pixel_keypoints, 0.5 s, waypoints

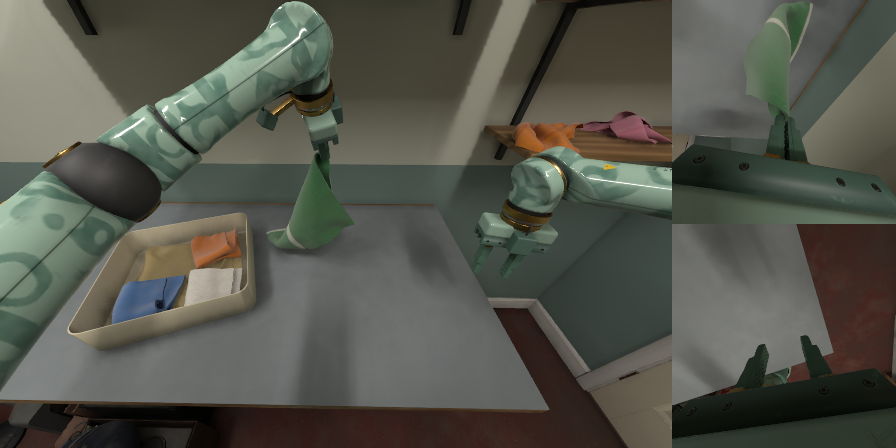R 331 96 479, -5 83 56, 98 15 -15, 46. L -26 -156 487, 9 39 92, -28 -87 40, 3. Base. Head 0 40. Camera 559, 0 -77 -64

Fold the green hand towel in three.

R660487544618553524651571496 L466313433478391439480400441 B500500500
